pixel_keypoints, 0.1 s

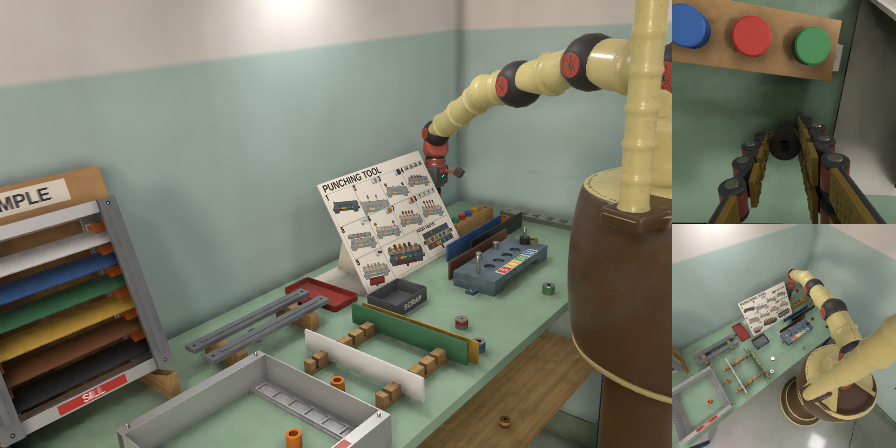R 301 -1 1882, 0 98 22, -54 18 -82, 26. Base. Camera 1483, -7 -94 -33

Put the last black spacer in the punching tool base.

R597423495598480490594481501 B500500500
